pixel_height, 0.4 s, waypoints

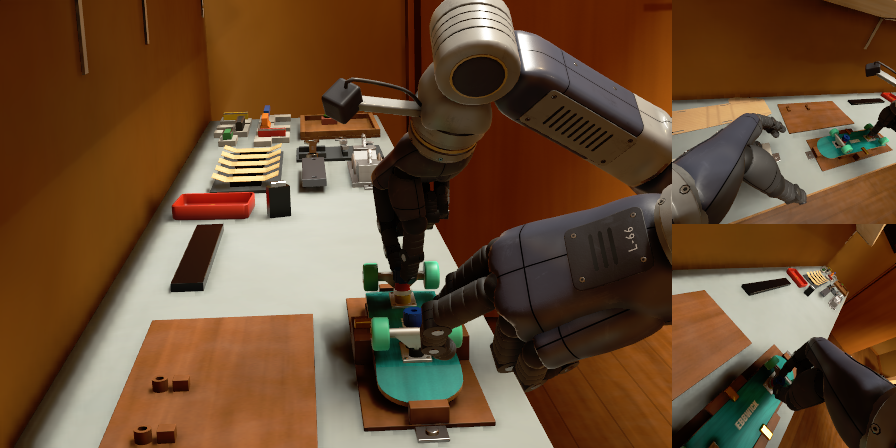R 54 269 865, -1 100 0, -31 0 95, 4, tips 15 33 124, 16 61 125, 7 45 63, -10 42 56, -22 42 51. L 111 210 540, -3 71 71, 100 0 4, 92, tips 15 7 124, 24 -100 125, 7 -100 126, -10 -40 66, -22 -39 59. Base. Camera 331, -1 26 97, 100 3 0

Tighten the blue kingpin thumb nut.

R402262062500539500496t503513496i502487496m500500500r500500500l501499500 L531327121500500500501t500500500i500500500r500500500l500500500 B500500500
